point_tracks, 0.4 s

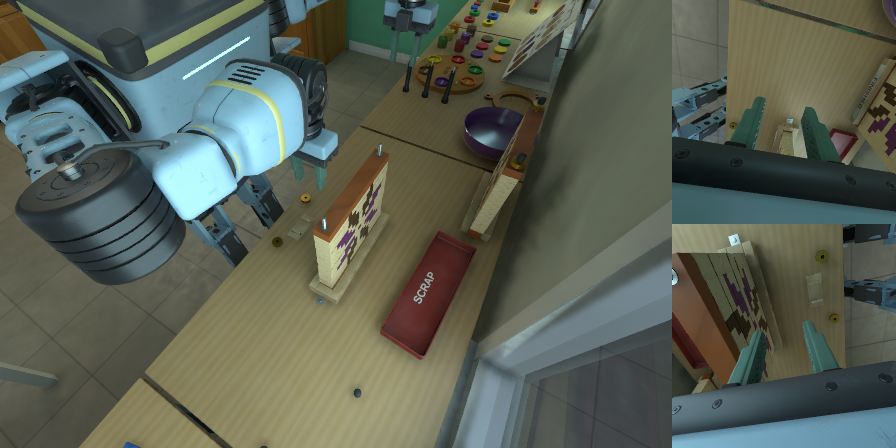R -53 -93 628, 2 57 82, -86 -42 31, 42. L 171 -423 778, 2 59 81, 86 41 -31, 42. Base. Camera 733, -2 -58 -81
0: (302.8, 129.4, 0.529)
1: (321.6, 183.2, 0.618)
2: (296.7, 172.1, 0.637)
10: (410.9, 1.5, 0.681)
11: (413.6, 59.7, 0.769)
12: (391.0, 54.0, 0.788)
base: (0.000, 0.000, 0.000)

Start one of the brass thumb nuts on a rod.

0: (301.3, 142.2, 0.625)
1: (317.8, 187.0, 0.714)
2: (296.2, 177.2, 0.733)
10: (410.9, 1.6, 0.681)
11: (413.6, 59.8, 0.769)
12: (391.1, 54.0, 0.788)
